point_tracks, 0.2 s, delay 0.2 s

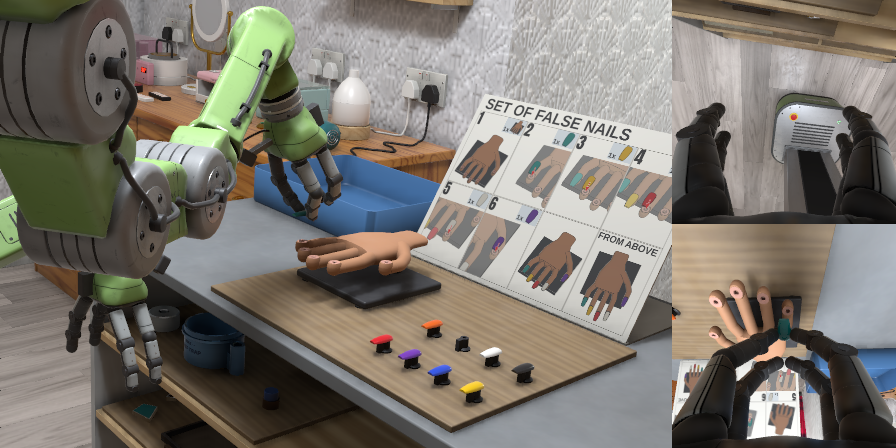R -31 -31 1304, 27 81 53, -64 -27 72, 11, tips 18 -12 147, 18 14 147, -18 8 145, -18 -8 145. L -306 184 1246, -7 96 29, 72 25 -65, 126, tips 18 74 147, 18 -74 147, -18 -74 147, -18 74 147. Base. Camera 1246, 7 -95 -29
0: (289.2, 129.3, 1.240)
1: (320.4, 203.9, 1.293)
2: (307.1, 198.6, 1.315)
3: (0.018, -0.012, 0.147)
4: (0.018, 0.014, 0.147)
5: (-0.018, 0.008, 0.145)
6: (-0.018, -0.008, 0.145)
10: (111.8, 275.3, 1.211)
11: (142.4, 376.7, 1.198)
12: (82.9, 339.8, 1.293)
13: (0.018, 0.074, 0.147)
14: (0.018, -0.074, 0.147)
15: (-0.018, -0.074, 0.147)
16: (-0.018, 0.074, 0.147)
base: (0.000, 0.000, 0.000)

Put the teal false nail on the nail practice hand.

0: (285.2, 130.0, 1.245)
1: (313.9, 203.2, 1.301)
2: (305.3, 199.7, 1.316)
3: (0.018, -0.009, 0.146)
4: (0.018, 0.010, 0.145)
10: (111.8, 275.3, 1.211)
11: (142.5, 376.7, 1.198)
12: (82.9, 339.8, 1.293)
